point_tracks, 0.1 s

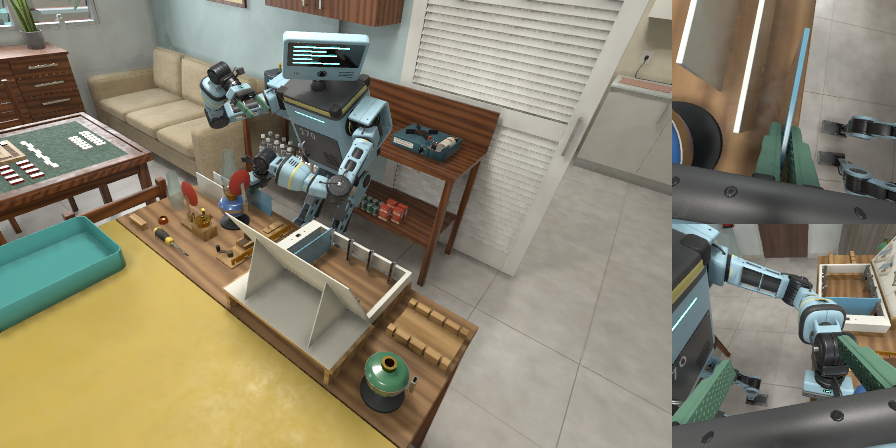R -306 -447 1468, 72 69 6, -36 45 -81, 110. L -359 -146 1610, -40 52 76, 66 -41 63, 8. Base. Camera 942, 7 -80 -59
0: (235.2, 88.3, 1.460)
1: (266.0, 106.7, 1.521)
2: (248.5, 113.5, 1.415)
10: (259.0, 172.3, 1.519)
11: (254.8, 188.3, 1.619)
12: (249.7, 190.6, 1.601)
base: (0.000, 0.000, 0.000)

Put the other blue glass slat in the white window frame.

10: (259.0, 172.3, 1.519)
11: (254.1, 188.6, 1.617)
12: (250.4, 190.3, 1.604)
